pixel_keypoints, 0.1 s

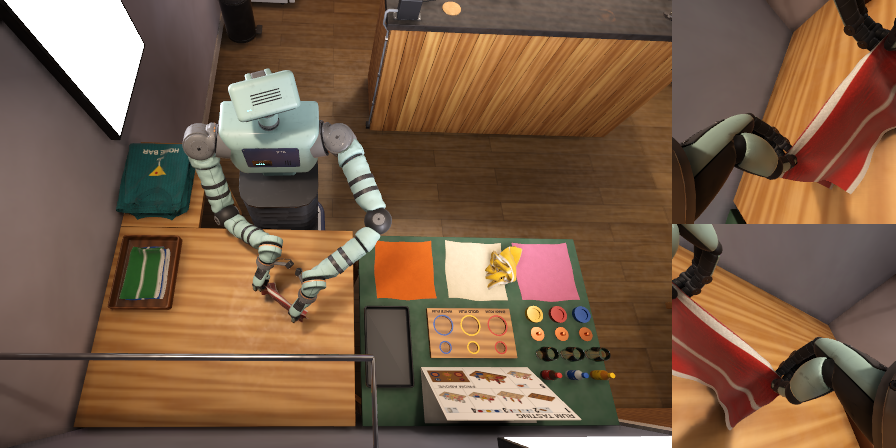R -265 227 1355, 3 42 91, -61 72 -32, 0, tips 13 36 102, 17 49 104, 4 49 104. L -136 322 1325, 3 42 91, 62 -72 32, 1, tips 14 -36 103, 18 -49 105, 3 -50 104. Base. Camera 1495, 4 -37 -93

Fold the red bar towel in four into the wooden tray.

R426572496434586495433588497t501508496i500492497m500497499 L464616497469626495467630498t501490496i499509497m500502499 B500500500
